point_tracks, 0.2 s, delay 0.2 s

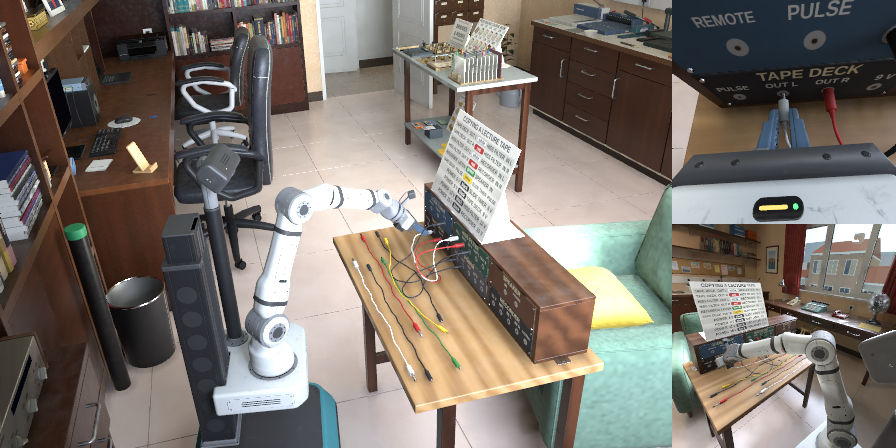R 319 26 2184, 76 47 45, 24 44 -86, 12. Camera 1862, -7 -88 -47
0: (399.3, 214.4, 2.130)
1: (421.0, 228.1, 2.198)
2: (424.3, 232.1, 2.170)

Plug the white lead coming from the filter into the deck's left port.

0: (404.2, 213.8, 2.133)
1: (426.6, 228.0, 2.195)
2: (428.7, 230.5, 2.178)
